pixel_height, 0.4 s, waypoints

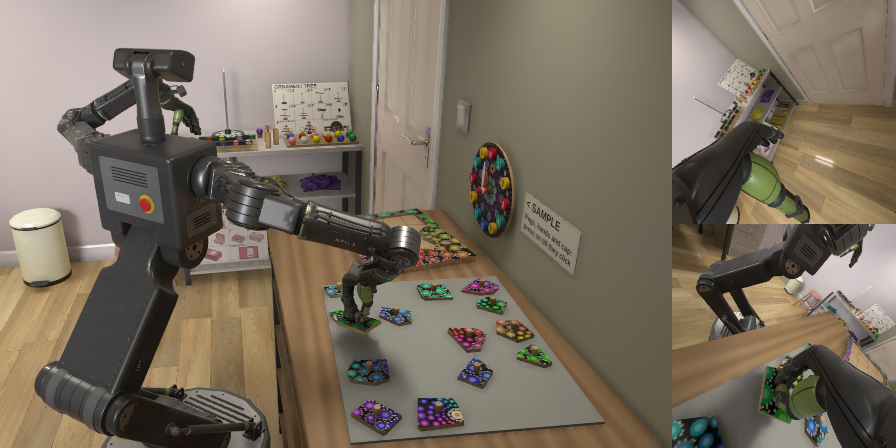R 47 679 1072, -1 100 0, -63 0 78, 7, tips 15 36 124, 23 57 125, 6 59 125, -10 40 60, -21 40 55. L -495 513 1903, 0 100 0, -49 0 -87, 96, tips 15 12 123, 21 -106 124, 4 -106 125, -13 -107 122, -28 -104 102. Base. Camera 748, 0 40 92, 100 0 0

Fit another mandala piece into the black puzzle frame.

R369286081500514500493t500505499i500498499m500498499r500501499l501500500 L185135235 B500500500
